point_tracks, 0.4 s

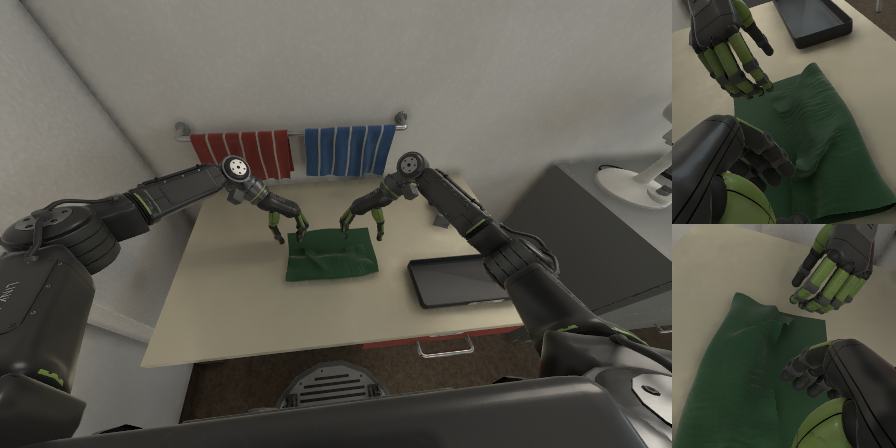R 75 31 634, -3 87 49, -99 -9 8, 78, tips 15 0 125, 21 93 125, 4 93 126, -13 94 121, -28 94 107. L -128 40 627, 6 88 47, -98 15 -14, 31, tips 15 -24 125, 21 -70 125, 4 -70 125, -13 -70 122, -27 -73 110. Base. Head -6 50. Camera 1357, 0 -64 -77
0: (365.8, 194.6, 0.575)
1: (379.1, 235.7, 0.630)
2: (344.2, 232.5, 0.638)
3: (0.015, 0.000, 0.125)
4: (0.021, 0.093, 0.125)
5: (0.004, 0.093, 0.126)
6: (-0.013, 0.094, 0.121)
7: (-0.028, 0.094, 0.107)
10: (281.6, 197.5, 0.570)
11: (279.9, 238.9, 0.623)
12: (298.4, 236.0, 0.631)
13: (0.015, -0.024, 0.125)
14: (0.021, -0.070, 0.125)
15: (0.004, -0.070, 0.125)
16: (-0.013, -0.070, 0.122)
17: (-0.027, -0.073, 0.110)
base: (0.000, 0.000, 0.000)
head: (-0.099, 0.880)

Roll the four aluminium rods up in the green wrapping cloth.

0: (371.8, 196.5, 0.553)
1: (380.7, 239.7, 0.611)
2: (346.7, 229.5, 0.633)
5: (0.004, 0.093, 0.125)
7: (-0.028, 0.095, 0.107)
10: (267.6, 197.8, 0.544)
11: (270.0, 239.3, 0.606)
12: (288.7, 233.8, 0.618)
13: (0.015, -0.023, 0.125)
16: (-0.013, -0.071, 0.122)
head: (-0.097, 0.879)
